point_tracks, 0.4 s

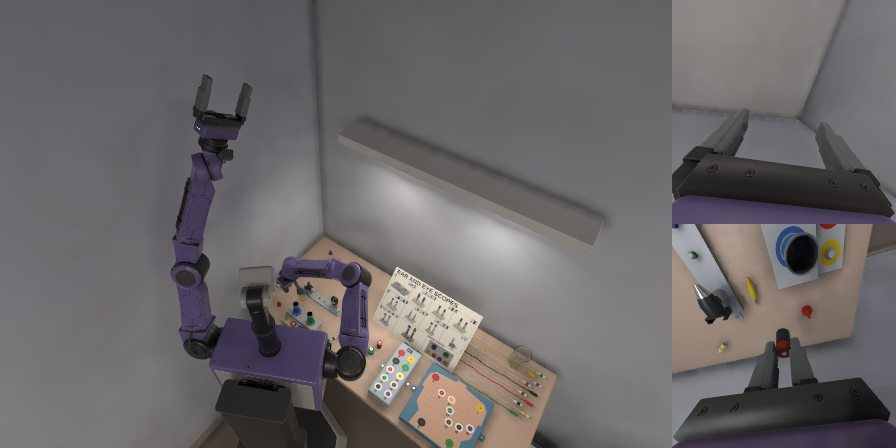R -228 285 1745, -21 50 84, -67 55 -50, 20. L -247 -315 870, 37 -82 -43, 65 -10 75, 94. Base. Camera 1577, -1 -68 -73
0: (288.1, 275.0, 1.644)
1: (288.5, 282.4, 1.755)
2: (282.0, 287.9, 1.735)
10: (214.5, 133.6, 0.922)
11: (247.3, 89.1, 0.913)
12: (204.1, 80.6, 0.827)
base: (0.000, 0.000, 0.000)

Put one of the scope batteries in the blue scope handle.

0: (295.5, 285.4, 1.553)
1: (295.0, 293.7, 1.660)
2: (291.1, 296.2, 1.652)
10: (214.4, 133.7, 0.921)
11: (247.3, 89.2, 0.913)
12: (204.0, 80.6, 0.827)
